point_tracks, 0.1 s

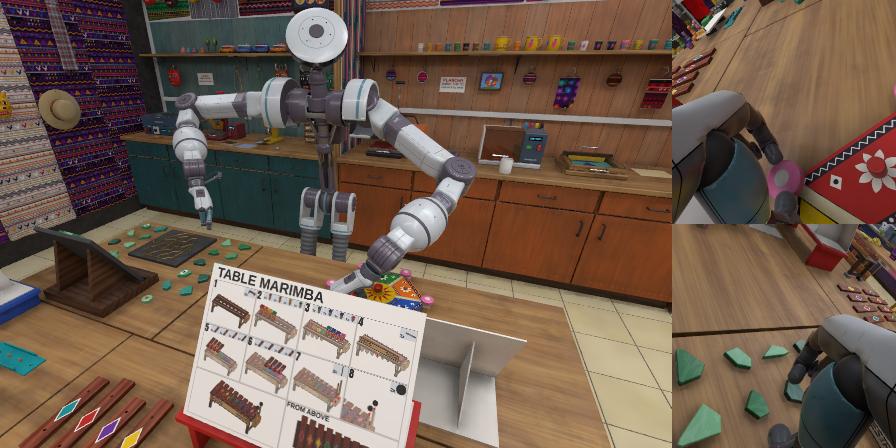R -542 10 1430, -1 91 42, 37 39 -84, 31, tips 24 22 136, 24 94 137, 9 54 93. L 27 286 1065, 1 90 43, 99 -8 14, 20, tips 25 -30 134, 26 -85 135, 9 -56 78. Base. Camera 1536, 1 -90 -43
0: (203.5, 198.8, 1.380)
1: (207.5, 222.9, 1.452)
2: (208.1, 227.7, 1.409)
3: (0.024, 0.022, 0.136)
4: (0.024, 0.094, 0.137)
5: (0.009, 0.054, 0.093)
10: (343.6, 282.0, 1.013)
11: (349.7, 312.6, 1.068)
12: (337.3, 314.0, 1.062)
13: (0.025, -0.030, 0.134)
14: (0.026, -0.085, 0.135)
15: (0.009, -0.056, 0.078)
base: (0.000, 0.000, 0.000)

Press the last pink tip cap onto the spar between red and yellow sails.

0: (203.5, 198.9, 1.380)
1: (207.5, 222.9, 1.452)
2: (208.1, 227.7, 1.409)
4: (0.024, 0.093, 0.137)
5: (0.009, 0.055, 0.093)
10: (343.6, 284.1, 1.017)
11: (347.2, 314.7, 1.070)
12: (339.7, 315.6, 1.067)
13: (0.026, -0.046, 0.128)
14: (0.028, -0.069, 0.129)
